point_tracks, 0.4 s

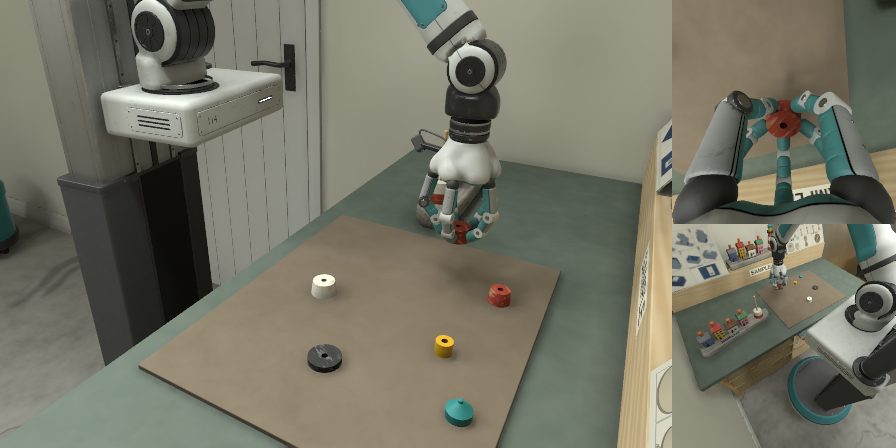R 198 5 828, 0 90 44, 96 12 -24, 36, tips 0 -25 147, 25 -8 147, 15 21 146, -17 22 146, -26 -8 147. Base. Camera 1292, 1 -90 -44
0: (465.3, 155.5, 0.775)
1: (439.2, 224.1, 0.835)
2: (474.7, 228.2, 0.822)
3: (0.000, -0.025, 0.147)
4: (0.025, -0.008, 0.147)
5: (0.015, 0.021, 0.146)
6: (-0.017, 0.022, 0.146)
7: (-0.026, -0.008, 0.147)
base: (0.000, 0.000, 0.000)

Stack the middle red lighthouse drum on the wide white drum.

0: (463.2, 103.7, 0.819)
1: (442.1, 172.8, 0.876)
2: (467.0, 174.6, 0.870)
3: (0.000, -0.020, 0.144)
4: (0.016, -0.005, 0.143)
5: (0.010, 0.015, 0.143)
6: (-0.012, 0.016, 0.143)
7: (-0.017, -0.006, 0.143)
